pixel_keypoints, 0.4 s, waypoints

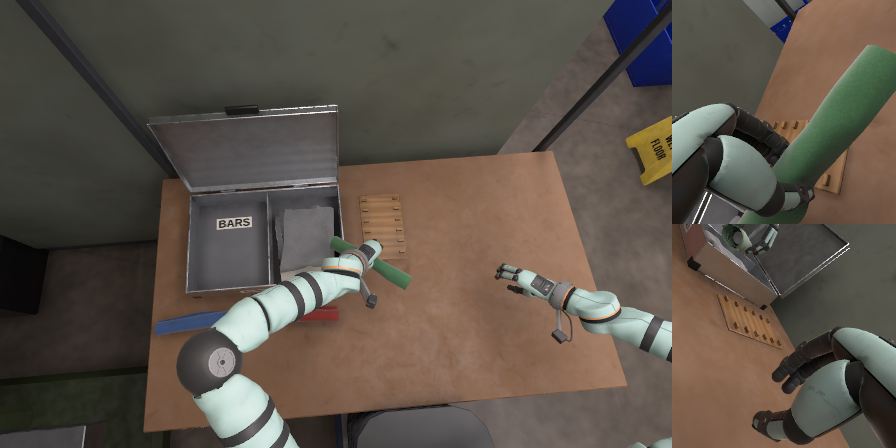R 413 141 940, -26 11 96, -71 -70 -11, 28, tips 13 19 104, 18 60 105, 3 59 105. L 81 87 935, 3 31 95, -59 77 -24, 20, tips 14 -22 105, 17 -55 105, 4 -55 105. Base. Camera 1891, 0 -35 -94

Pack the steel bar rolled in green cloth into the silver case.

R705587500673593500662576500t500499500i500500500m500500500 L517503512513530514522522507t501479493i500514496m500507497 B500500500
